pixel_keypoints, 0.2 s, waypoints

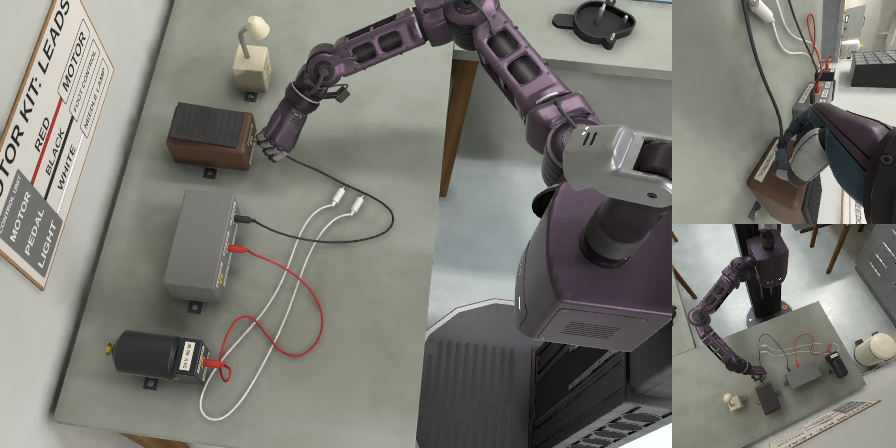R -130 -148 1411, -62 18 76, -12 94 -33, 4, tips 14 26 90, 15 48 92, 6 37 56, -8 35 49, -18 34 45. Base. Camera 2079, -3 -41 -91

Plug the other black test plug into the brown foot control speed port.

R466354500429374499427387501t501503499i501496498m500500499r500500500l501499501 B500500500
